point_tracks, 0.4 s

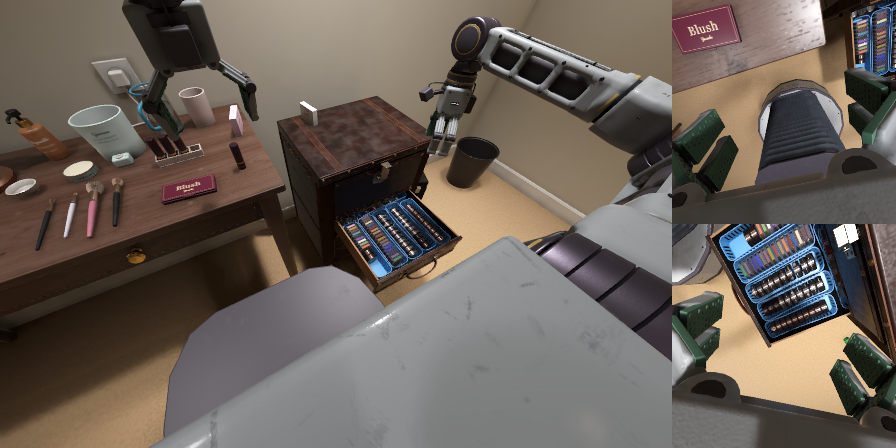R 280 -224 633, -7 71 70, 25 -67 70, 112. L -202 -169 375, 0 62 79, 88 -38 29, 112. Camera 1151, 0 -61 -79
0: (452.3, 96.8, 0.549)
1: (435.6, 154.3, 0.587)
2: (432.7, 134.6, 0.680)
10: (173.5, 29.2, 0.280)
11: (253.1, 113.0, 0.394)
12: (171.2, 132.3, 0.356)

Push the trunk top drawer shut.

0: (451.0, 120.8, 0.595)
1: (437.3, 173.0, 0.629)
2: (429.2, 152.3, 0.725)
10: (173.4, 29.1, 0.280)
11: (253.2, 112.9, 0.394)
12: (171.2, 132.3, 0.356)
